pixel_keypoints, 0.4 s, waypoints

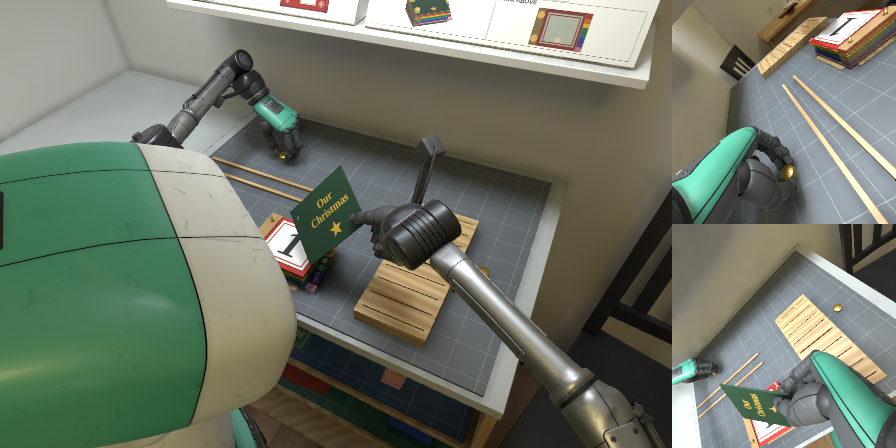R 38 -7 688, -68 -11 73, 71 17 69, 0, tips 15 40 124, 16 53 125, 6 45 63, -10 43 56, -22 42 51. L -129 -172 1076, 5 70 71, -88 -31 36, 17, tips 15 -32 124, 24 -64 126, 7 -64 126, -10 -40 66, -21 -39 60. Base. Camera 667, -6 -70 -71

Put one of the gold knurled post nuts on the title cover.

R555540520497499517504507517t502511496i502489495m500500500r500500500l501500500 L427327452432393454440396459t500496499i499501499m500502499r499500500l500500501 B500500500
